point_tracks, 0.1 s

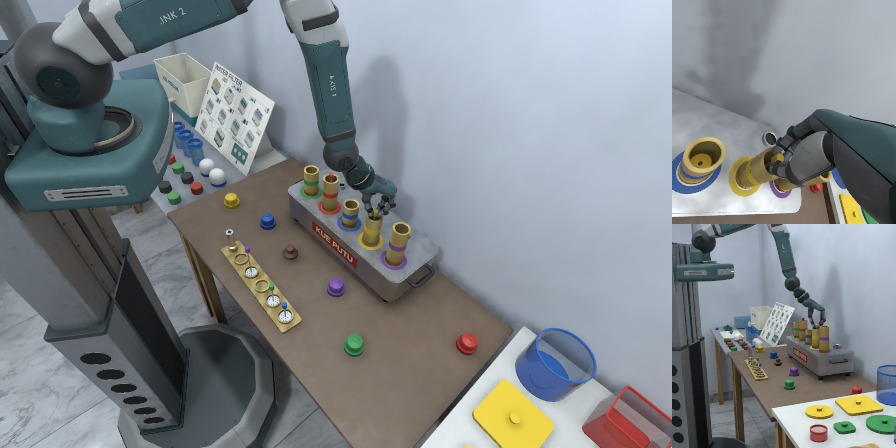R 103 -32 961, -6 69 72, 96 -16 23, 6, tips 15 35 125, 24 57 126, 7 55 125. Camera 900, 6 -69 -72
0: (381.6, 174.1, 0.875)
1: (370.0, 211.4, 0.958)
2: (379.5, 209.9, 0.964)
3: (0.015, 0.035, 0.125)
4: (0.024, 0.057, 0.126)
5: (0.007, 0.055, 0.125)

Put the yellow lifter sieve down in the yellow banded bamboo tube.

0: (381.9, 172.2, 0.871)
1: (368.2, 210.2, 0.953)
2: (381.7, 208.1, 0.961)
3: (0.015, 0.028, 0.124)
4: (0.023, 0.065, 0.126)
5: (0.007, 0.064, 0.125)
